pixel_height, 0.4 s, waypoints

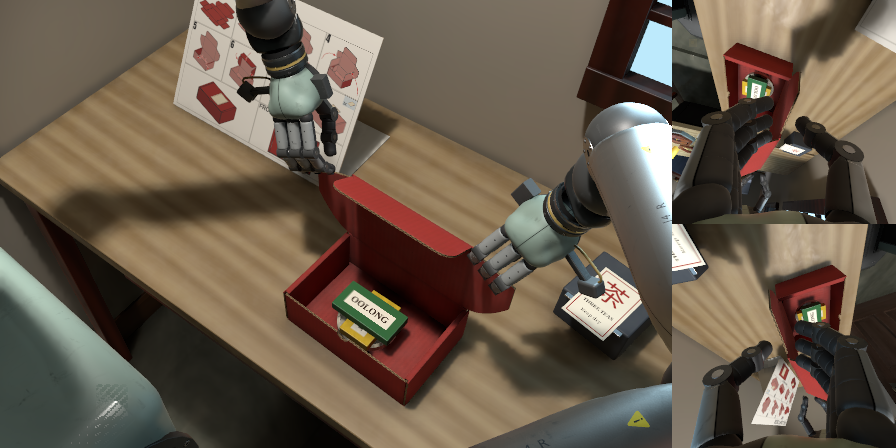R 211 746 534, -28 93 23, -79 -8 -61, 26, tips 0 -23 144, 23 21 146, 0 21 146, -23 21 147. L -29 747 730, 29 93 -23, 45 8 89, 26, tips 0 23 145, 23 -21 147, 0 -21 146, -23 -21 147. Base. Camera 990, -1 78 63, 100 1 0

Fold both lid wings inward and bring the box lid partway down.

R490278188495474481501t500499500i500499500m500500500r500500500 L330181188518527509501t500500500i500500500m500500501r500500500 B500500500
